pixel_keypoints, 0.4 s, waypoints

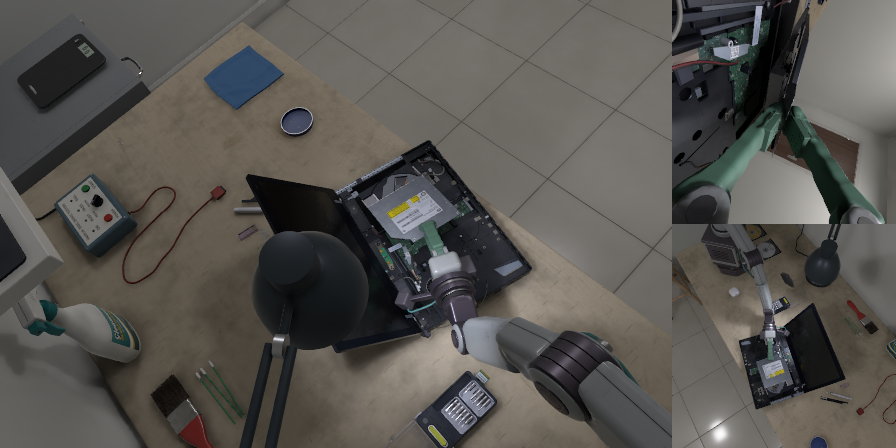R 167 12 843, -15 -71 69, -28 -64 -72, 0. Camera 1590, -17 -42 -89

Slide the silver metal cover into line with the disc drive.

R613580486593515498591502500
